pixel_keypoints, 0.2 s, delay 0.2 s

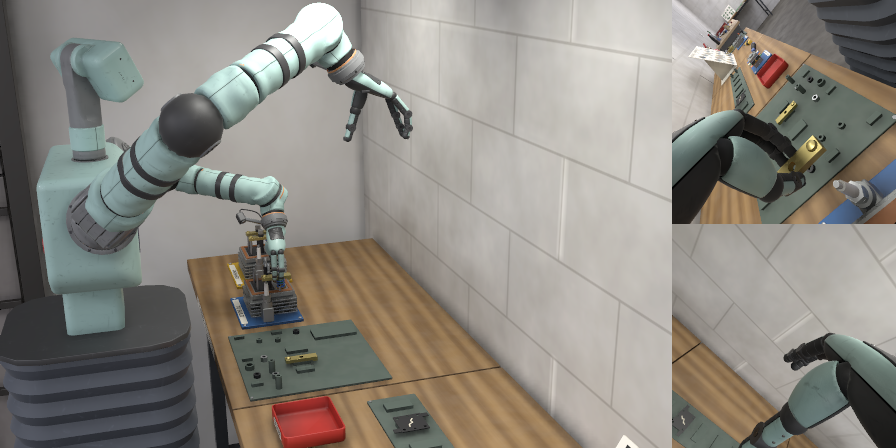R 69 -154 1434, 3 95 31, 97 -10 22, 81, tips 13 -10 103, 18 89 104, 3 90 105. L -146 123 2051, 3 95 30, -27 -28 92, 13, tips 13 -28 104, 20 -54 105, 6 -53 105. Base. Camera 1756, -3 -95 -30

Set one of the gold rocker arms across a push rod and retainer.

R538259500 L428475539430540535432544541t500489496i499505498m499506498 B500500500
